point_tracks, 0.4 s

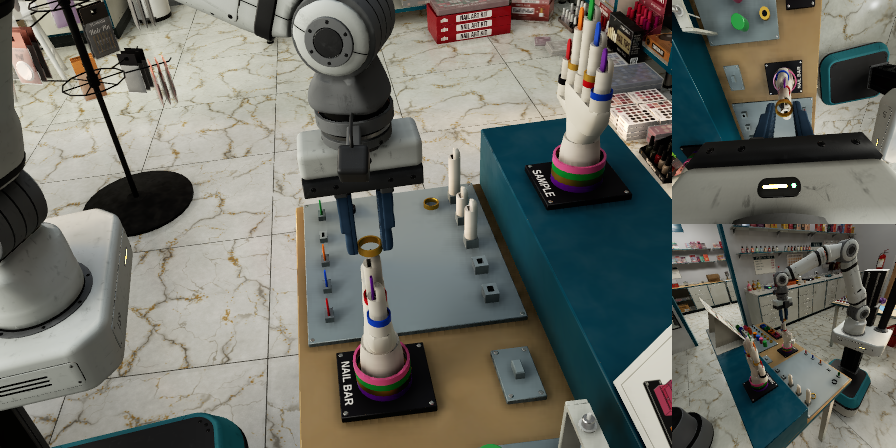R 34 14 654, 12 79 60, -99 13 2, 24. Camera 649, -12 -79 -60
0: (356.0, 134.3, 0.581)
1: (389.4, 234.1, 0.653)
2: (346.3, 239.8, 0.654)

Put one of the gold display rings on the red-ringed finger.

0: (357.2, 141.6, 0.586)
1: (388.5, 240.2, 0.658)
2: (349.1, 245.4, 0.659)
